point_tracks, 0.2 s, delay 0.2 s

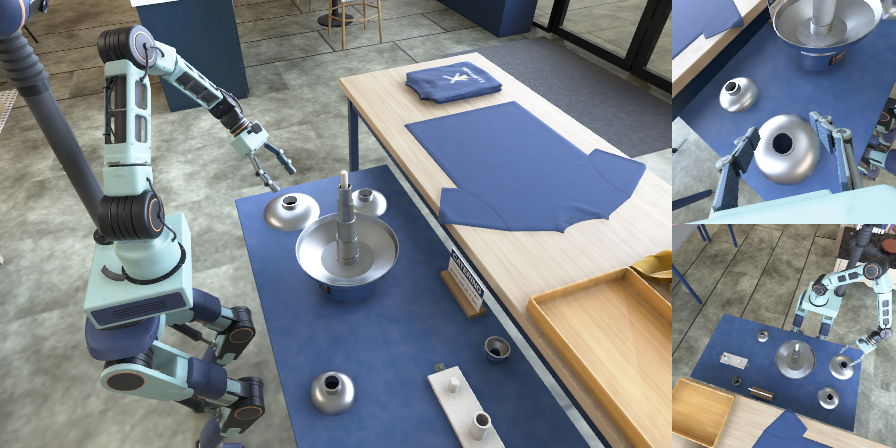R -167 -144 1384, 61 73 31, -43 63 -65, 86. Base. Camera 991, -4 -73 -68
0: (255.6, 146.5, 1.348)
1: (289.7, 167.4, 1.419)
2: (272.2, 186.6, 1.350)
base: (0.000, 0.000, 0.000)

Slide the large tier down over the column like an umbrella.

0: (250.6, 153.2, 1.404)
1: (283.5, 173.0, 1.476)
2: (266.7, 191.8, 1.407)
